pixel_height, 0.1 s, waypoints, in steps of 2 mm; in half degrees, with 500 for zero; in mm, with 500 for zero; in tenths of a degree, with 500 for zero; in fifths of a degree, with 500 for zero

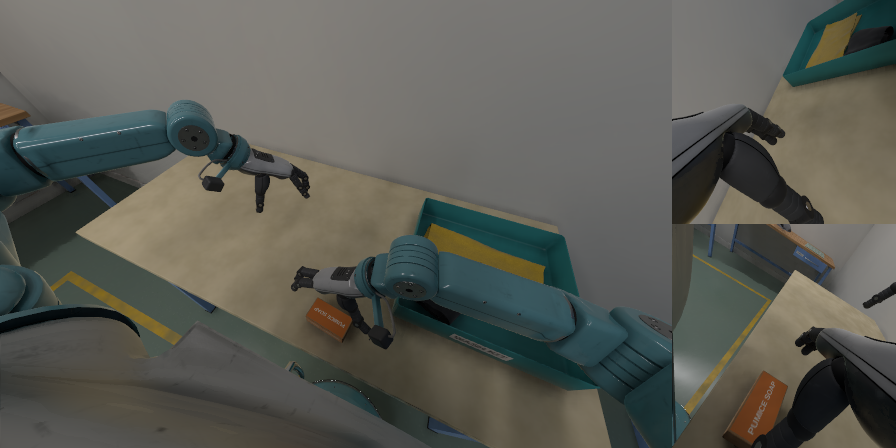R -15 461 155, -11 98 -17, -86 0 52, 96, tips 17 -36 107, 21 129 108, 4 127 110. L -124 372 379, 2 100 1, -90 2 -44, 96, tips 15 10 124, 21 -103 125, 4 -104 126. Base. Head 24 51. Camera 1345, 0 77 63, 100 0 0

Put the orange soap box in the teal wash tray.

R328309440t498504503i500496503m500499502 Lt500500500i500499499m500500500 B500500500 E495500
